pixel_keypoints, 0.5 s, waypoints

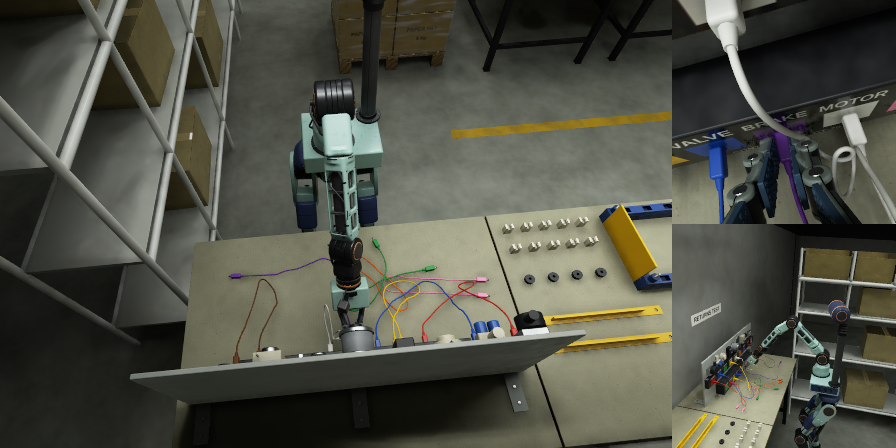R 49 321 1088, 9 93 37, -99 10 -2, 13. Base. Camera 1164, -3 -53 -85

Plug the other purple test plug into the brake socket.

R513616500526670500507673500 B499500500
